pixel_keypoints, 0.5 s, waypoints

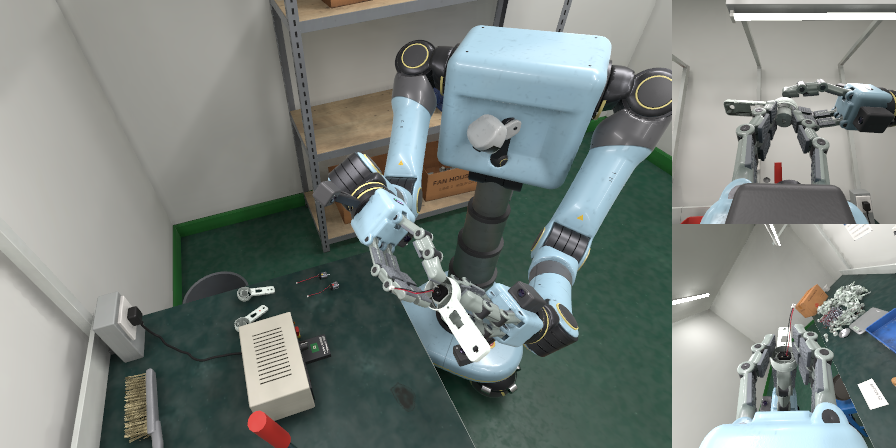R 98 68 440, 30 59 -75, -59 73 35, 24. L 136 85 463, -77 -30 -56, -29 -61 74, 19. Camera 942, -8 -71 -70

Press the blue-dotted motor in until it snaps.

R551484480608557474581599476 L668634500608593493621621508
